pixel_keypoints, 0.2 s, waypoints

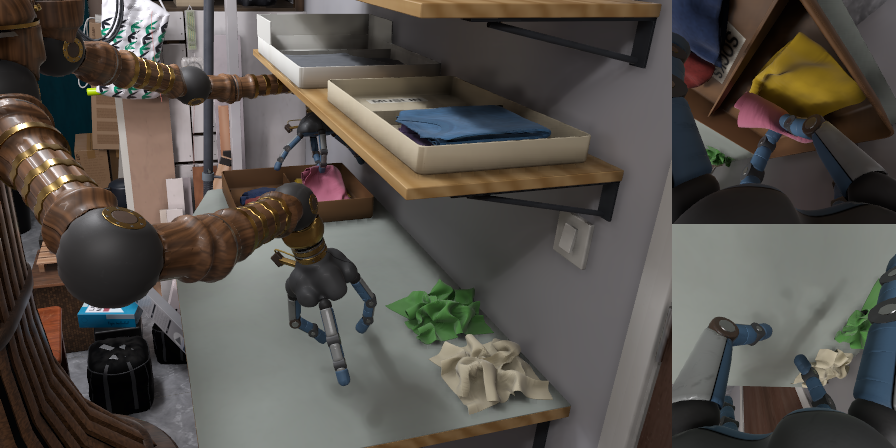R 9 201 1192, 29 82 50, 96 -28 -10, 54, tips 0 -37 179, 146 0 157, 0 37 179, -146 0 158. L -50 -180 2020, 9 100 4, -27 -1 96, 0, tips 0 4 178, 140 0 161, -1 -15 178, -139 0 161. Camera 1552, 3 -91 -41

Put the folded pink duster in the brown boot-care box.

R485584500484665500523648500t500499500i500500500m500501501r500500500 L480360501483416501484415501t500473479i500500499m501539470r500500500
